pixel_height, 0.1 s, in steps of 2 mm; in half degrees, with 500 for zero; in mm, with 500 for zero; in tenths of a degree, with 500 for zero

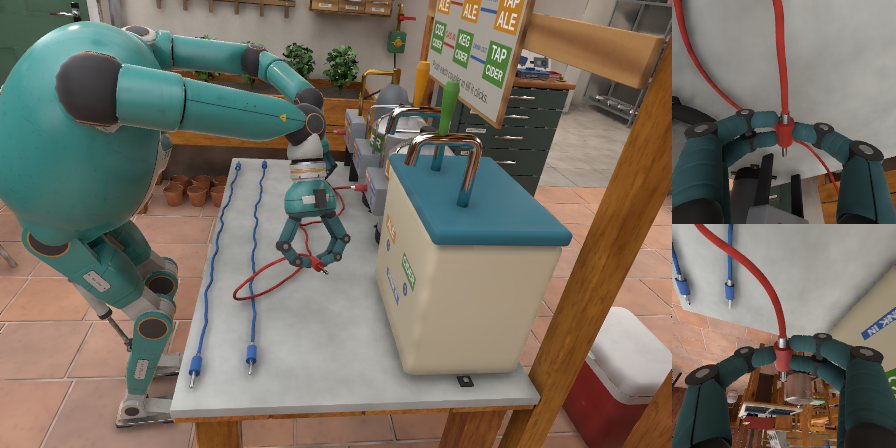R 1 441 625, 15 91 -38, 88 6 48, 11, tips 0 -15 129, 12 13 130, -12 12 131. L -12 532 1213, 14 97 19, -85 1 52, 11, tips 0 15 129, 12 -13 130, -12 -13 130. Base. Camera 1359, 4 49 87, 100 -8 0

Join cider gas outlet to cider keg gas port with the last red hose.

R315248459502488502489t500511494i500489494m500489494 L316171417499509501489t500488493i500511493m500510495 B500500500
